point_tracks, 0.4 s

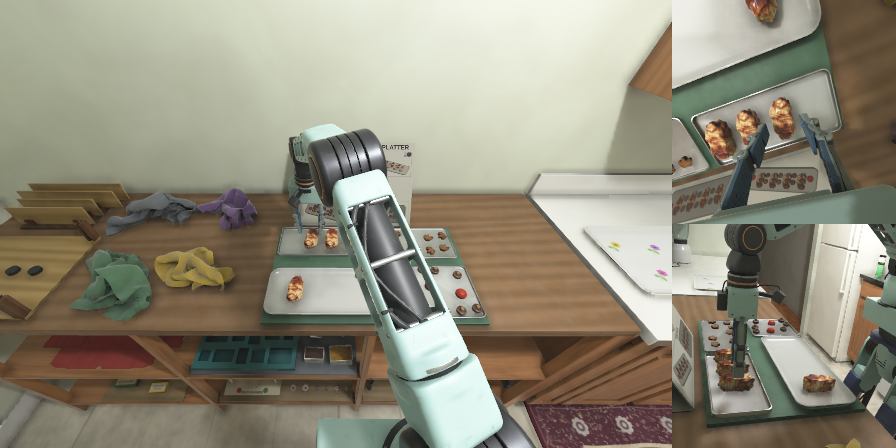R -85 11 872, -1 73 68, -100 -6 5, 56. Base. Camera 1569, 0 -73 -68
0: (306.7, 197.3, 0.790)
1: (320.5, 226.9, 0.870)
2: (297.8, 225.6, 0.874)
base: (0.000, 0.000, 0.000)

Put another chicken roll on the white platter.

0: (307.1, 202.8, 0.802)
1: (320.7, 231.4, 0.882)
2: (298.3, 230.1, 0.886)
